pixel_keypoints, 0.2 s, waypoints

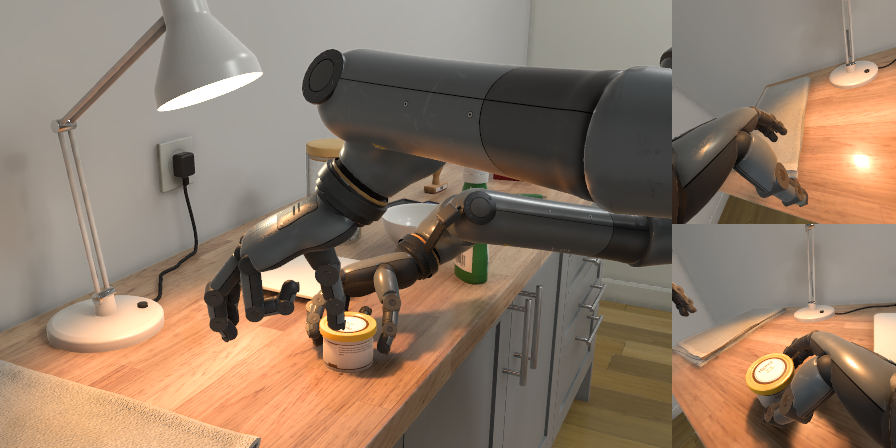R 18 141 938, -22 83 -51, -97 -13 21, 69, tips 17 3 124, 28 90 125, 6 88 125, -13 41 67. L -50 89 709, -1 90 44, 100 -2 7, 84, tips 17 3 124, 28 -97 125, 6 -97 125, -13 -40 67. Camera 439, -1 -96 -30

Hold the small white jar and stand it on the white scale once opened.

R531550497546681497480665497t500499500i500495500m500495500r500500500 L444466500503635500390641500t500500500i500500501m500499500r500500500
